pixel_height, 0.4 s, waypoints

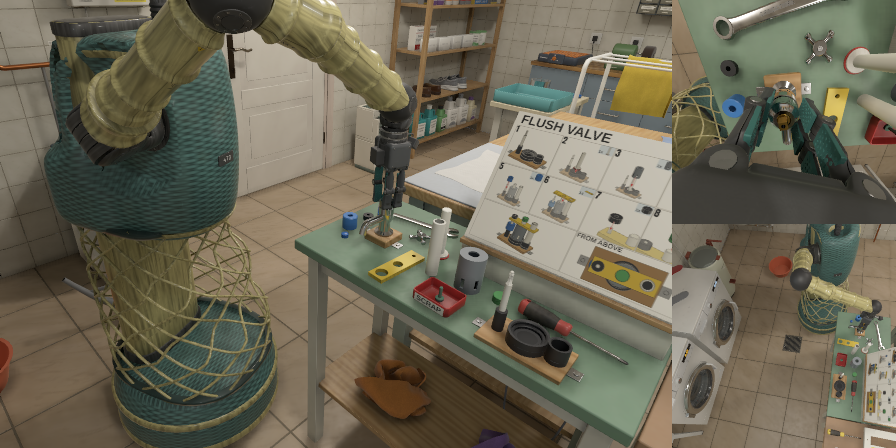R 142 468 988, 0 100 0, 40 0 -92, 34. Camera 587, 2 48 88, 100 -3 0

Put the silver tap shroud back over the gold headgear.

R386198116500500500490
